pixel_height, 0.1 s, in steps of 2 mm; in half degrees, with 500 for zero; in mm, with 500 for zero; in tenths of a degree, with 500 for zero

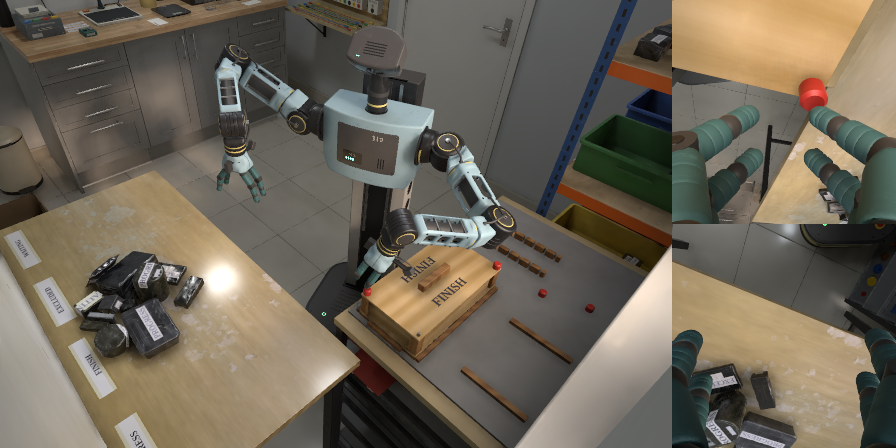R -263 843 1126, 0 100 0, 91 0 -41, 112, tips 19 -66 131, 19 66 131, -19 66 131, -19 -66 131. L 111 909 847, -28 94 19, -53 1 -85, 34, tips 18 25 131, 19 -25 131, -19 -24 130, -19 24 131. Base. Camera 1850, 2 65 76, 100 -3 0

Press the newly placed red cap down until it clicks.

R240188503 L366276466500500500499t500500500i500501500m500499501r500501501
